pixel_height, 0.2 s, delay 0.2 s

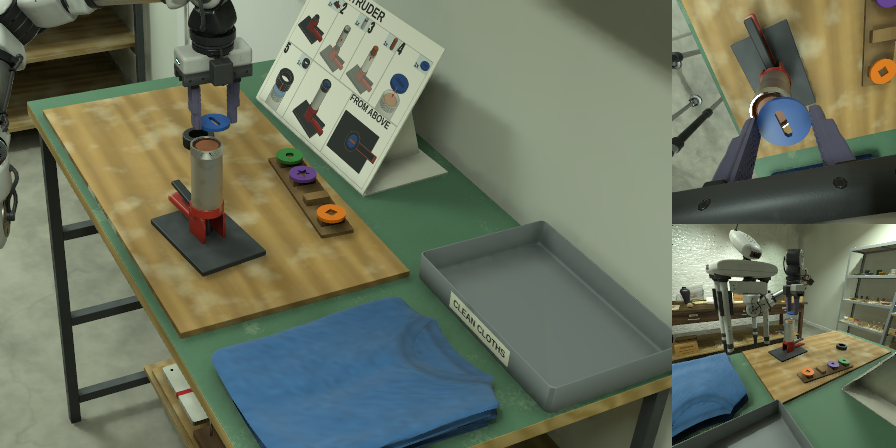R -145 847 1560, 1 100 1, 90 -1 43, 49. Base. Camera 1087, 3 55 83, 100 -5 0

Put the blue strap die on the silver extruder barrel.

R205125229499499501490 B500500500
